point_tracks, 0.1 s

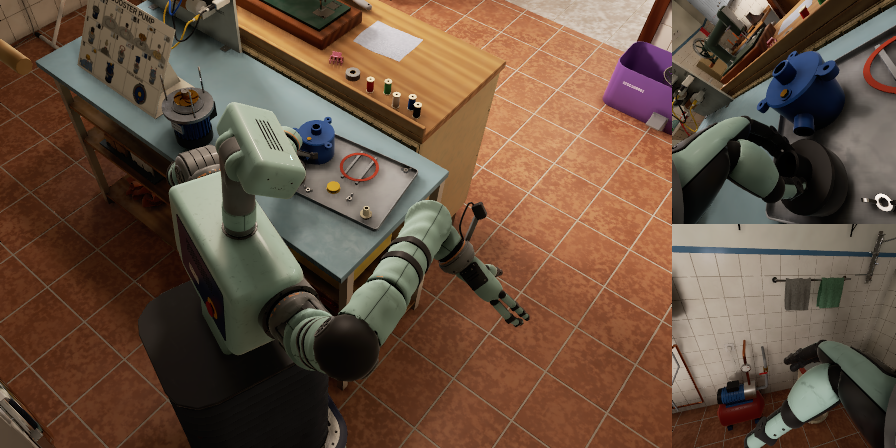R 307 124 1126, 68 30 67, 26 75 -61, 81, tips 13 -10 103, 18 89 104, 3 90 105. L -131 -180 1886, -1 62 79, 7 79 -62, 27, tips 13 -19 104, 20 -58 105, 5 -59 105. Base. Camera 1438, 1 -62 -79
0: (473.0, 276.4, 1.045)
1: (497.2, 270.7, 1.156)
2: (521.7, 317.3, 1.095)
3: (0.013, -0.010, 0.103)
4: (0.018, 0.089, 0.104)
5: (0.003, 0.090, 0.105)
10: (288.9, 132.4, 1.792)
11: (291.0, 167.8, 1.872)
12: (290.5, 156.2, 1.901)
13: (0.013, -0.019, 0.104)
14: (0.020, -0.058, 0.105)
15: (0.005, -0.059, 0.105)
base: (0.000, 0.000, 0.000)

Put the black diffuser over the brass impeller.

10: (288.4, 126.9, 1.776)
11: (290.6, 161.0, 1.861)
12: (290.2, 153.0, 1.881)
13: (0.015, -0.037, 0.100)
14: (0.019, -0.049, 0.102)
15: (0.005, -0.051, 0.103)
